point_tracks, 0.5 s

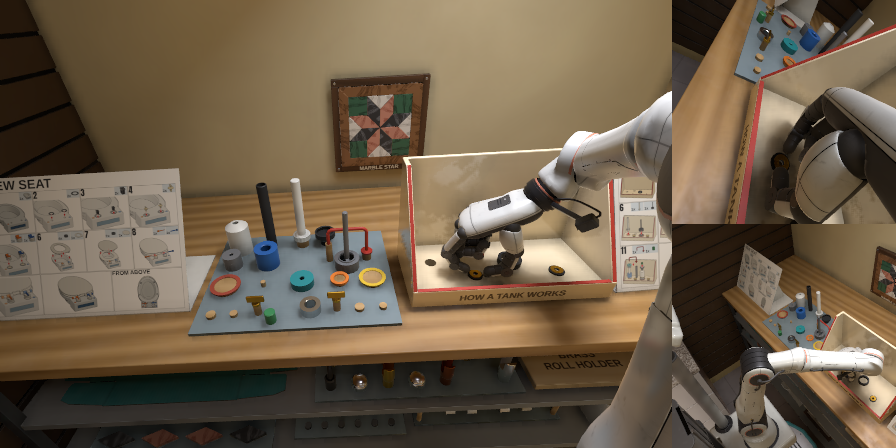R 296 105 715, 4 84 54, -95 -13 27, 11, tips 25 43 155, 25 90 156, 9 62 100, -14 58 88, -31 58 79. Base. Camera 531, -5 -84 -54
0: (485.9, 225.4, 0.650)
1: (482.5, 273.8, 0.711)
2: (466.8, 271.4, 0.720)
3: (0.025, 0.043, 0.155)
4: (0.025, 0.090, 0.156)
5: (0.009, 0.062, 0.100)
6: (-0.014, 0.058, 0.088)
7: (-0.031, 0.058, 0.079)
base: (0.000, 0.000, 0.000)

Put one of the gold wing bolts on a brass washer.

0: (474.8, 205.4, 0.594)
1: (471.1, 260.5, 0.653)
2: (456.3, 256.6, 0.665)
3: (0.025, 0.046, 0.155)
4: (0.025, 0.087, 0.156)
5: (0.009, 0.062, 0.105)
6: (-0.014, 0.057, 0.093)
7: (-0.029, 0.055, 0.084)
